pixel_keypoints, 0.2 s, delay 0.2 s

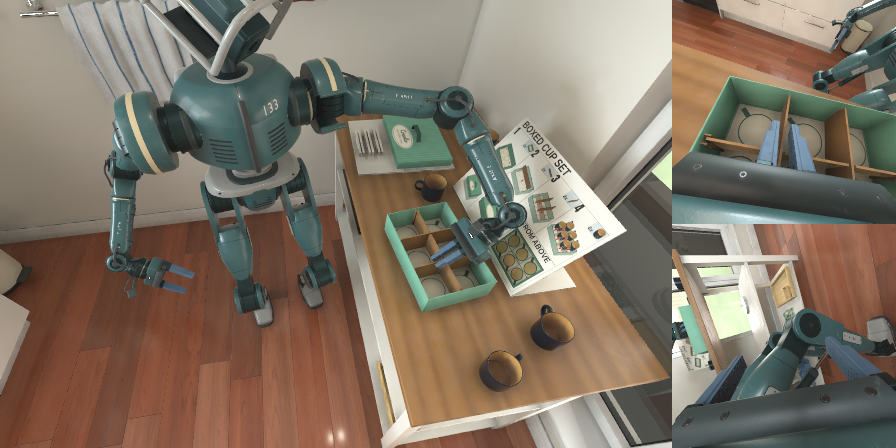R -502 196 1132, 86 39 33, -50 55 67, 110. L 271 96 892, -72 56 40, -26 -76 60, 14. Base. Camera 1616, 0 -62 -78

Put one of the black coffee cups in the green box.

R313567500 L644485472600514489608537478 B500500500
